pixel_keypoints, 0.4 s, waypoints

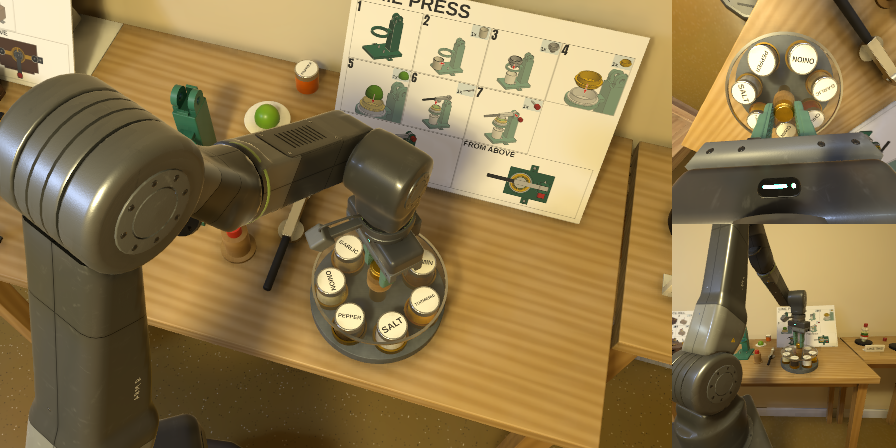R 60 59 939, 0 50 86, -47 -76 44, 29. Base. Camera 957, 0 -50 -87

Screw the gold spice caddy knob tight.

R548497501537579503547546498 B500500500
